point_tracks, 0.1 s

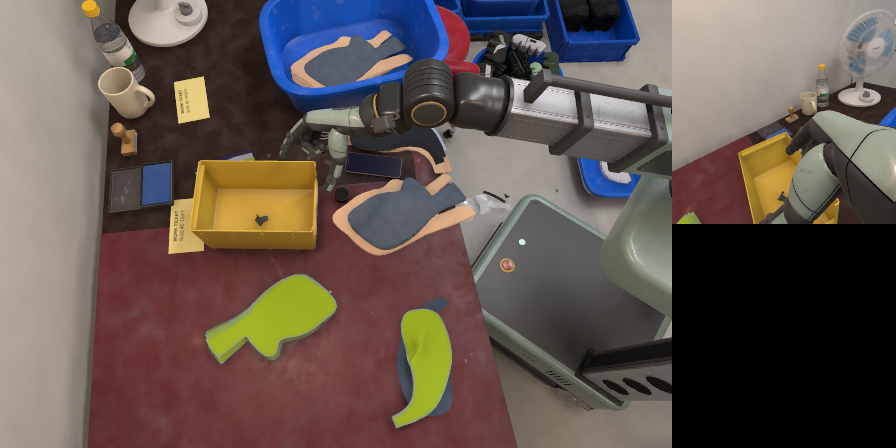R -49 -91 742, -43 75 51, -75 -61 26, 57, tips 15 -2 124, 15 96 126, 7 43 74, -10 40 66. Camera 911, -2 -37 -93
0: (336.2, 103.7, 0.680)
1: (322.5, 181.2, 0.732)
2: (288.3, 154.5, 0.752)
3: (0.015, -0.002, 0.124)
4: (0.015, 0.096, 0.126)
5: (0.007, 0.043, 0.074)
6: (-0.010, 0.040, 0.066)

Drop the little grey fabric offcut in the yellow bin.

done
